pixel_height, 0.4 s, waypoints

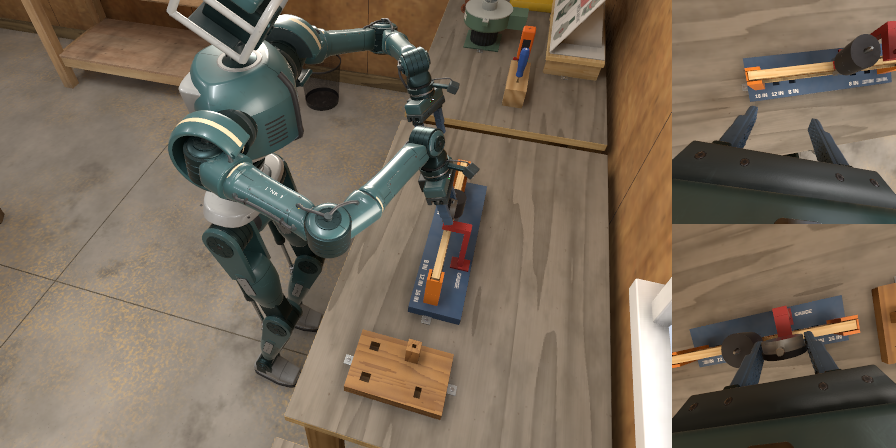R 239 906 826, 34 93 -10, -31 1 -95, 55. L 228 888 1078, 29 93 -24, -63 -1 -78, 72. Base. Camera 1128, -3 75 66, 100 4 0

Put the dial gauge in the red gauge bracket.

R448212212500501500490 L432135241 B500500500
